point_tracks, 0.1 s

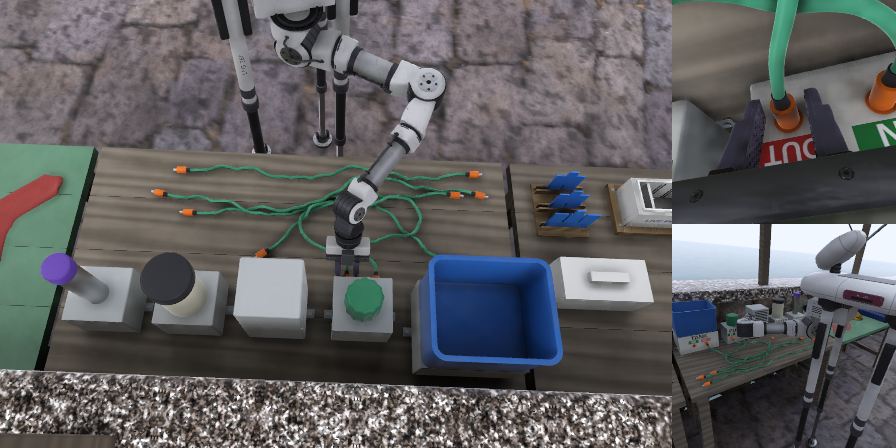R 29 142 1338, -2 81 59, 100 3 -1, 34. Base. Camera 2139, 2 -40 -92
0: (347.2, 240.5, 1.268)
1: (335.5, 275.1, 1.339)
2: (355.7, 275.8, 1.338)
base: (0.000, 0.000, 0.000)

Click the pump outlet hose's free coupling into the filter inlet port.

0: (347.5, 240.0, 1.267)
1: (335.7, 274.6, 1.338)
2: (355.9, 275.3, 1.338)
